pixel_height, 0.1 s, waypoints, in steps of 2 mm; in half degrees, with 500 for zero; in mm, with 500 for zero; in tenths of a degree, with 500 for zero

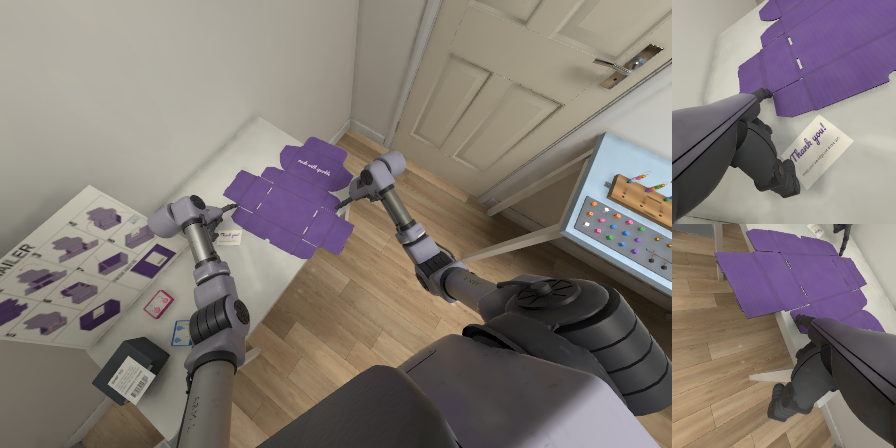R 106 772 342, 27 96 1, -96 27 -4, 61, tips 16 17 109, 31 147 92, 5 40 64, -11 38 59, -27 36 54. L -411 773 235, -6 96 -27, -22 -27 -94, 61, tips 15 -17 108, 31 -146 93, 5 -40 64, -11 -37 59, -27 -36 54. Base. Camera 1583, 0 95 32, 100 0 0

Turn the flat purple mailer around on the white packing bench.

R367198405501514500502t499500500i501505493m500500500r500501501l500500500 L223229405500509500497t500500500i499507508m500500500r500499501l500500500 B500500500
